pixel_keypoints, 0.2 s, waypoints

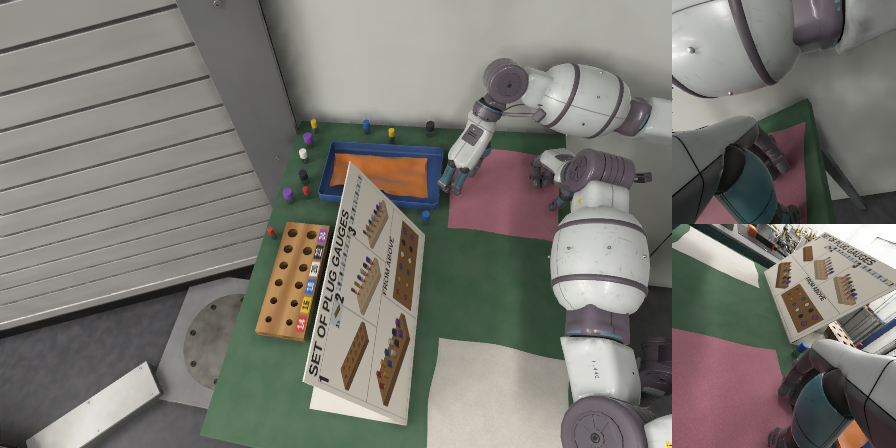R 314 -109 1111, 10 50 86, -71 64 -29, 44, tips 21 26 153, 30 90 155, 6 90 154. L 500 -74 1062, 9 52 85, 14 84 -53, 45, tips 21 -25 153, 30 -90 154, 6 -90 154. Base. Camera 945, -14 -52 -84

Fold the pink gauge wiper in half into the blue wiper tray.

R633387502634420502616446501t500500500i500500500m500500500 L726405503714468505705439501t500494500i500504500m500502500 B500500500
